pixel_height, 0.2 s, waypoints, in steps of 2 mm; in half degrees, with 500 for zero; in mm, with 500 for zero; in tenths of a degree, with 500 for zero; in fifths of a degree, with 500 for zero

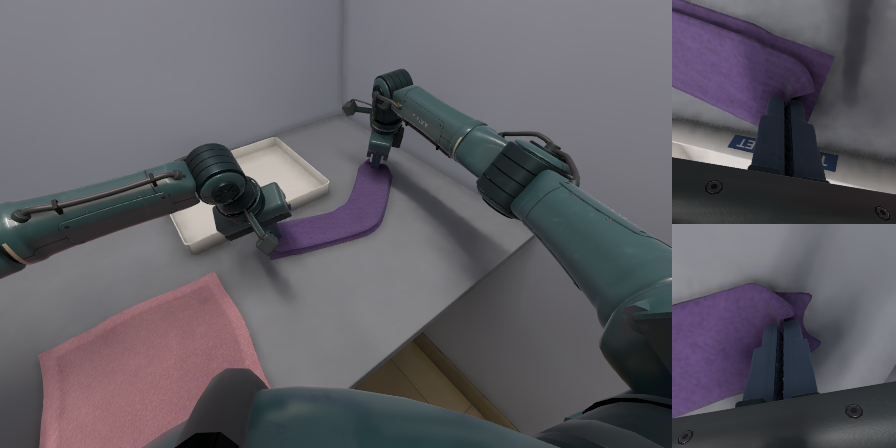R 100 411 638, -4 96 29, 23 -27 93, 3. L -120 410 391, 16 91 38, -93 27 -26, 3. Base. Head -17 45. Camera 1263, 0 70 71, 100 0 0

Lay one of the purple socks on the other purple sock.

R372163422503500501502 L271233423500500500498 B500500500 E500500
